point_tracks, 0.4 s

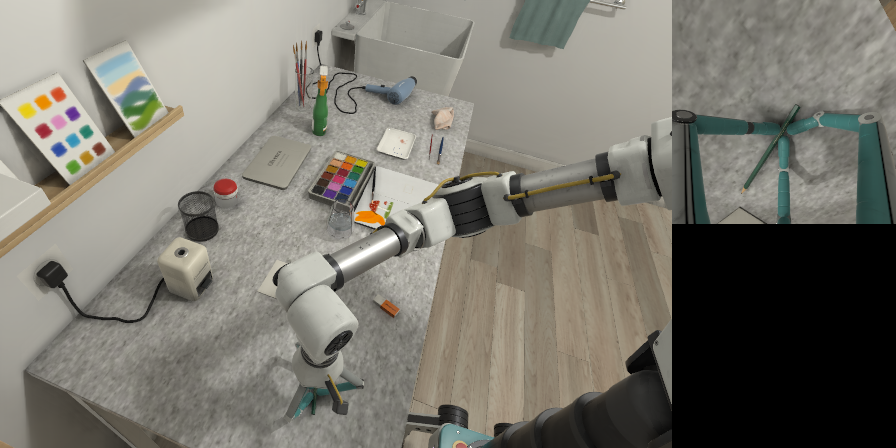R -46 337 739, -10 68 72, -99 -11 -3, 10, tips 0 -12 167, 10 6 168, -10 6 167. Camera 749, 10 -68 -73
0: (315.5, 370.7, 0.652)
1: (319.4, 395.9, 0.739)
2: (304.1, 394.4, 0.738)
3: (0.000, -0.012, 0.167)
4: (0.010, 0.006, 0.168)
5: (-0.010, 0.006, 0.167)

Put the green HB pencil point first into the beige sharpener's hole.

0: (315.3, 370.8, 0.652)
1: (317.2, 395.7, 0.740)
2: (306.1, 394.6, 0.739)
3: (0.000, -0.013, 0.168)
4: (0.004, 0.002, 0.168)
5: (-0.004, 0.002, 0.168)
